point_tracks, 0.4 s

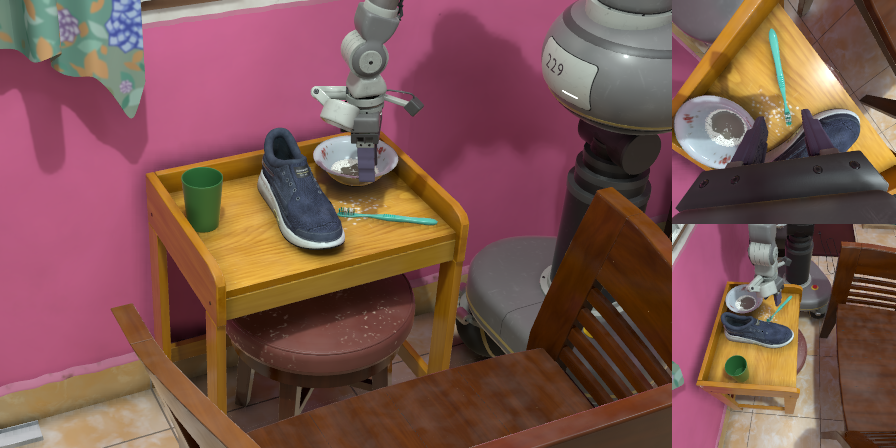R 58 -104 2031, 4 84 54, -10 54 -83, 48. Camera 1641, 5 -83 -55
0: (365.2, 106.6, 1.966)
1: (368.6, 156.6, 2.060)
2: (365.5, 175.5, 2.003)

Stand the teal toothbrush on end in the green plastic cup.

0: (363.7, 127.8, 1.990)
1: (367.1, 176.4, 2.083)
2: (364.0, 195.5, 2.026)
